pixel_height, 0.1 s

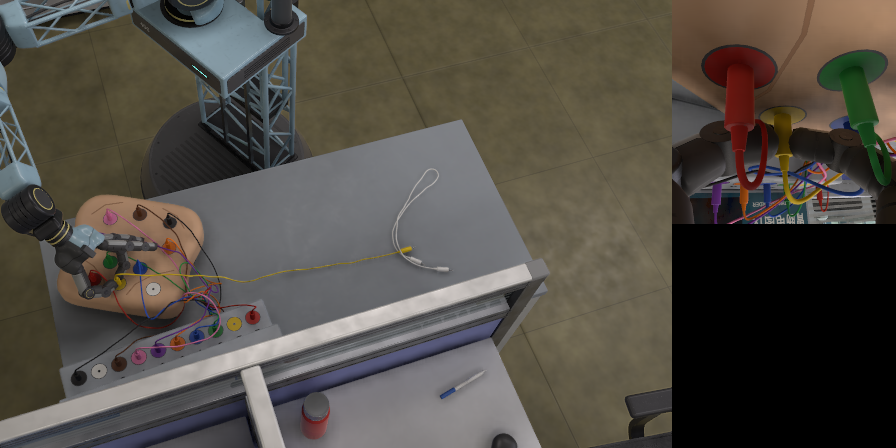R -404 1714 761, 57 78 -24, 50 -10 86, 6, tips 0 -16 158, 30 112 166, 0 13 159, -30 109 170. Base. Camera 1811, 5 88 48, 100 -6 0

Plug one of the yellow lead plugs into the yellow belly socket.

R119281089499500501494t500517488i500492505m500474482r500500500 B500500500
